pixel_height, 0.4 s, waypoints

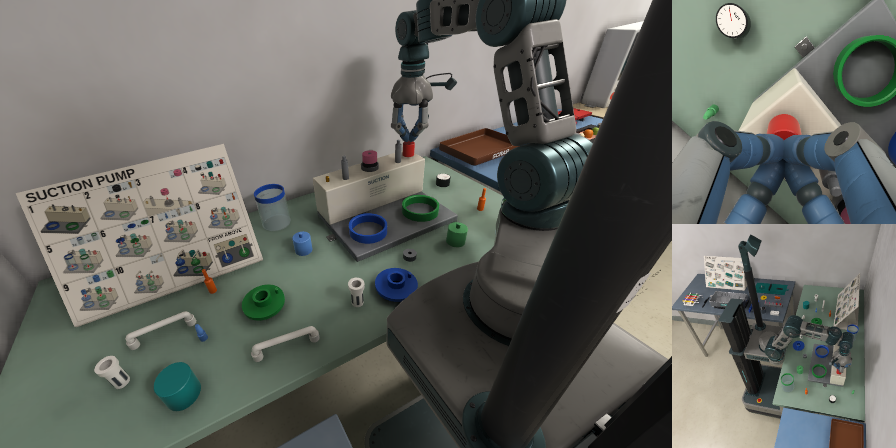R 179 342 866, 0 100 0, -85 0 -52, 3, tips 0 -11 155, 10 0 155, 0 11 155, -10 0 155. Base. Camera 534, -5 59 81, 100 9 0

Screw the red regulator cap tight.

R408134193500392500502t500498501i501500500m500501500r499500500 B500500500
